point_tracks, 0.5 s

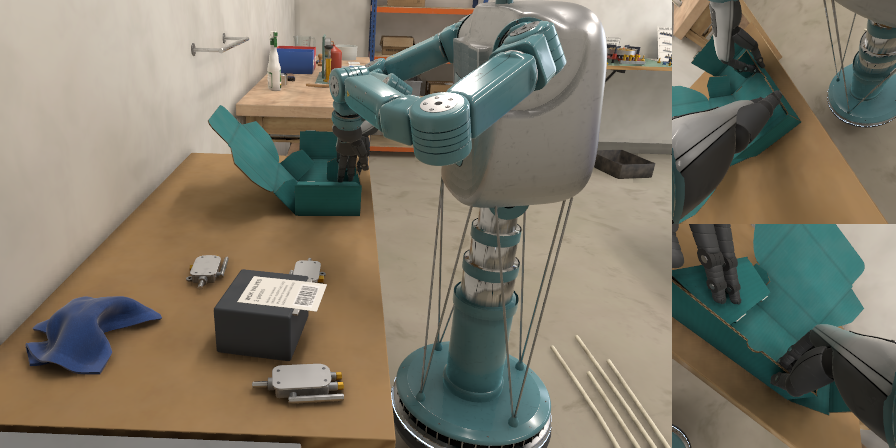R 45 -138 1394, 3 92 40, -100 3 1, 0, tips 16 38 124, 21 49 125, 4 51 124. L 34 -82 1172, 2 100 2, 12 2 -99, 31, tips 56 -104 74, 27 -143 97, 5 -156 100. Base. Camera 1331, 2 -92 -40
0: (351.7, 123.6, 1.346)
1: (356.5, 169.5, 1.394)
2: (348.8, 169.8, 1.394)
3: (0.016, 0.038, 0.124)
4: (0.021, 0.049, 0.125)
5: (0.004, 0.051, 0.124)
10: (349.7, 129.5, 1.169)
11: (352.6, 184.4, 1.147)
12: (349.0, 185.6, 1.197)
13: (0.056, -0.104, 0.074)
14: (0.027, -0.143, 0.097)
15: (0.005, -0.156, 0.100)
base: (0.000, 0.000, 0.000)

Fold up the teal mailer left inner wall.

0: (351.6, 125.0, 1.348)
1: (356.5, 170.8, 1.396)
2: (348.8, 171.1, 1.396)
3: (0.020, 0.063, 0.112)
4: (0.018, 0.026, 0.112)
5: (0.005, 0.047, 0.123)
10: (351.8, 125.9, 1.134)
11: (353.3, 184.3, 1.135)
12: (349.9, 181.2, 1.183)
14: (0.027, -0.143, 0.096)
15: (0.004, -0.154, 0.101)
